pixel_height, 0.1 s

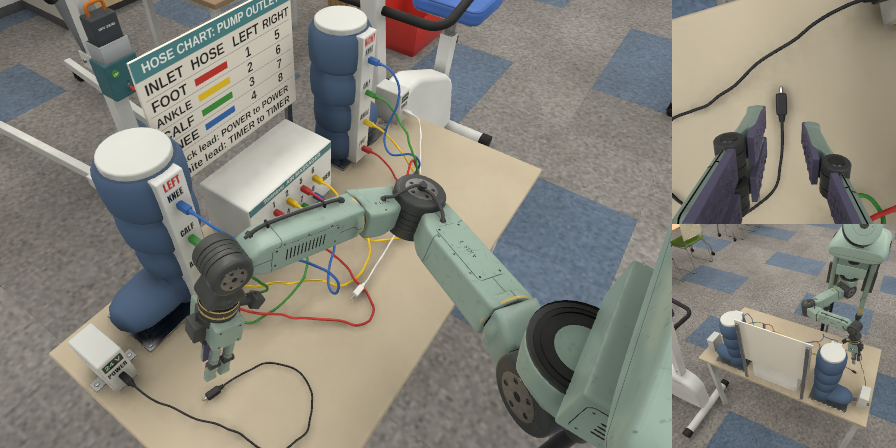R -207 793 365, -21 96 -16, -61 -1 79, 27. Base. Camera 913, 1 76 65, 100 -2 0

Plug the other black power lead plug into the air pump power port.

R215365091500496499500
